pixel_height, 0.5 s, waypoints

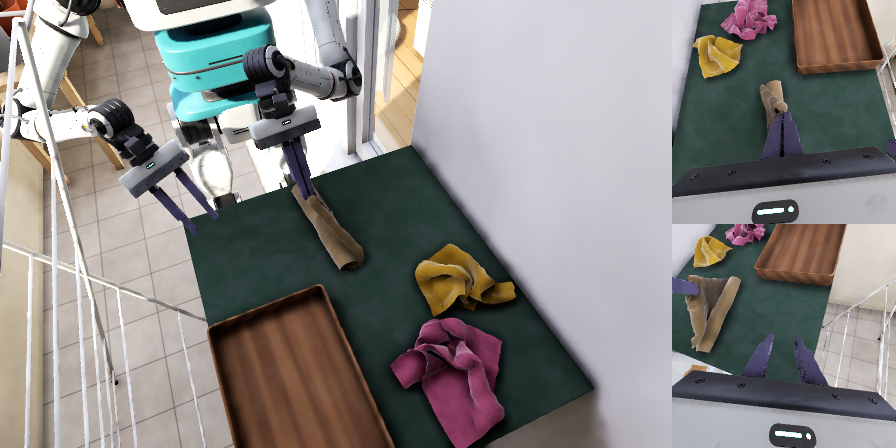R -306 701 506, 52 76 -39, -79 26 -55, 40. L -81 659 545, 25 84 -49, -89 0 -46, 2. Base. Camera 784, -3 82 57, 100 3 0

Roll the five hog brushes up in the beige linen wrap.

L300197114504500497501 B500500500
